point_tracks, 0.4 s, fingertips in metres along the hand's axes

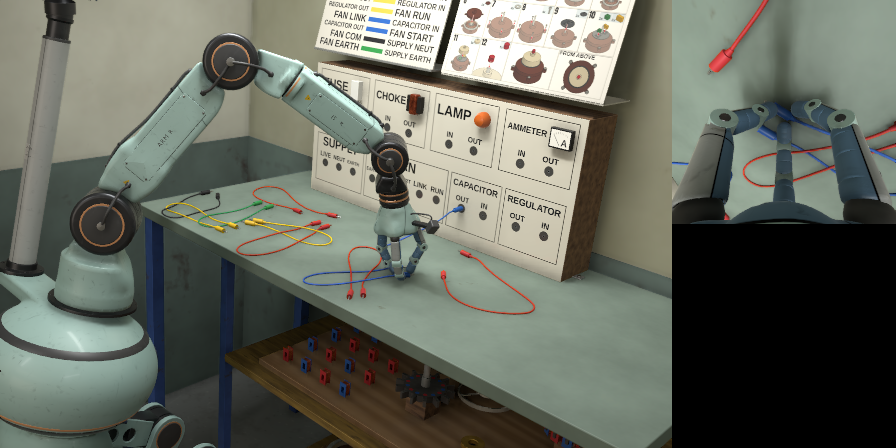R 136 94 1585, 13 91 40, -94 24 -23, 19, tips 0 -17 146, 16 9 147, -15 9 146. Base. Camera 630, 7 -94 -34
0: (395.2, 215.5, 1.537)
1: (409.6, 266.1, 1.589)
2: (392.1, 270.8, 1.580)
3 thumb: (0.000, -0.017, 0.146)
4 index: (0.016, 0.009, 0.147)
5 middle: (-0.015, 0.009, 0.146)
base: (0.000, 0.000, 0.000)

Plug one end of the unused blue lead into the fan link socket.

0: (396.6, 216.8, 1.540)
1: (411.1, 267.3, 1.592)
2: (393.1, 272.1, 1.583)
3 thumb: (0.000, -0.019, 0.147)
4 index: (0.015, 0.009, 0.147)
5 middle: (-0.016, 0.009, 0.147)
